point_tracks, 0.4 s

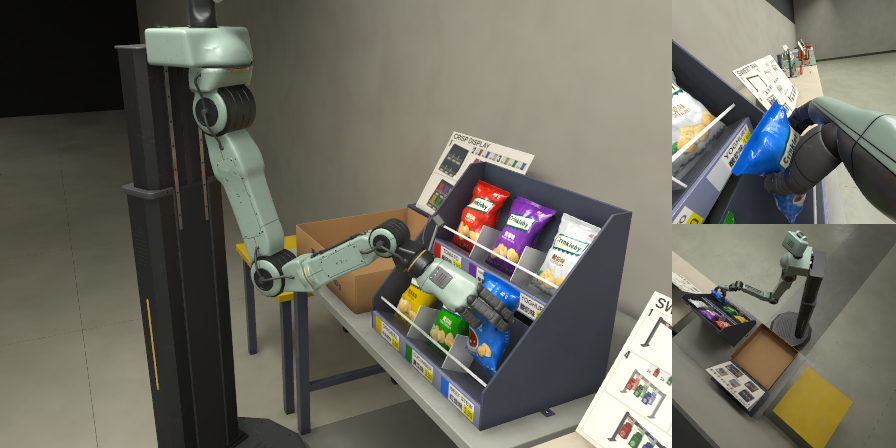R 323 184 1272, 69 61 39, 30 24 -92, 71, tips 20 11 149, 31 101 150, 9 102 150, -13 49 78. Base. Camera 1562, -1 -94 -33
0: (455.1, 278.7, 1.226)
1: (479.5, 304.0, 1.314)
2: (503.3, 320.5, 1.230)
3: (0.020, 0.011, 0.149)
4: (0.031, 0.101, 0.150)
5: (0.009, 0.102, 0.150)
6: (-0.013, 0.049, 0.078)
base: (0.000, 0.000, 0.000)

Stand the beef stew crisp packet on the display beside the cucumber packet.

0: (467.5, 295.3, 1.254)
1: (489.5, 320.9, 1.341)
2: (512.5, 337.7, 1.259)
3: (0.019, 0.013, 0.149)
4: (0.031, 0.100, 0.150)
5: (0.009, 0.101, 0.150)
6: (-0.013, 0.049, 0.079)
